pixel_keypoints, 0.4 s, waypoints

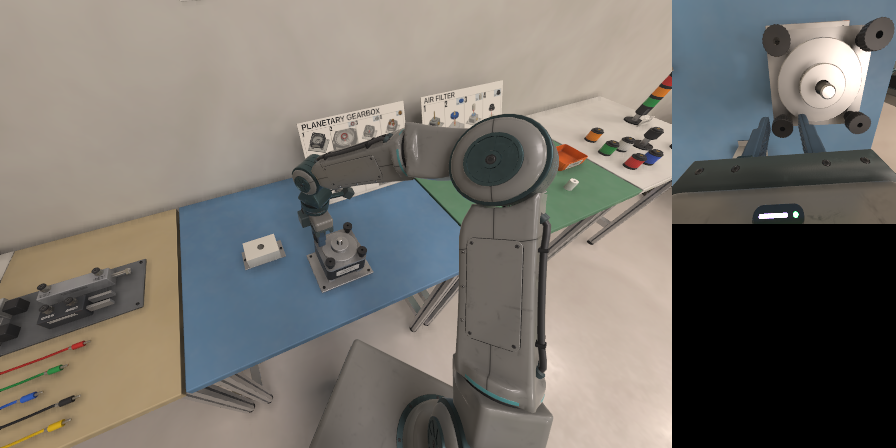R -50 35 718, 0 64 77, 42 70 -58, 37. Base. Head 26 50. Camera 690, 0 -64 -77

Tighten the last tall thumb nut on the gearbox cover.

R478474500472516481492519520 B500500500
